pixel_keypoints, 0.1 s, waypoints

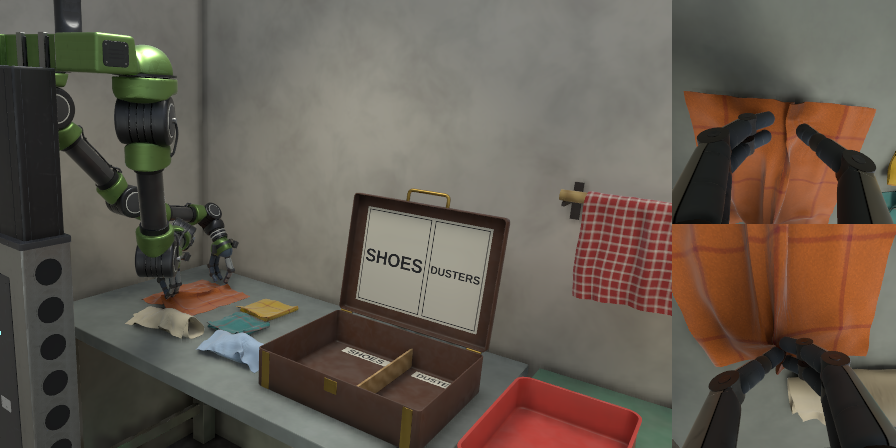R -561 232 1958, -4 98 22, 80 16 -58, 0, tips 0 -8 145, 12 4 147, -12 4 146. L -420 198 2143, -5 97 22, 80 17 -58, 25, tips 0 22 145, 12 -19 146, -12 -21 147. Base. Camera 1532, 5 -97 -23

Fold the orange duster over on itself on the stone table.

R332550500t500513494i500490495m500490496 L386533500391583498379577502t500507501i500490501m500492500 B500500500
